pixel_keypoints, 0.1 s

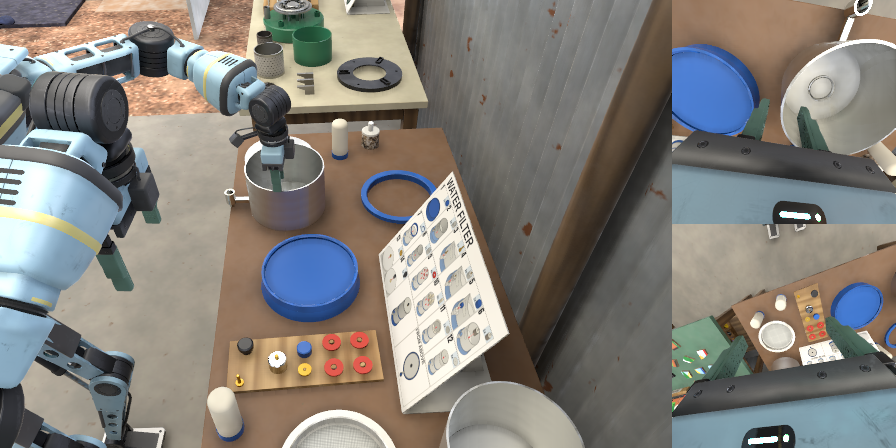R -260 30 670, 1 72 70, 4 -70 72, 110. L -141 -106 1247, 1 71 70, 3 -70 71, 40. Base. Camera 962, -1 -72 -69

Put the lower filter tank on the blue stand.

R274426500 L439387516444434514441458514
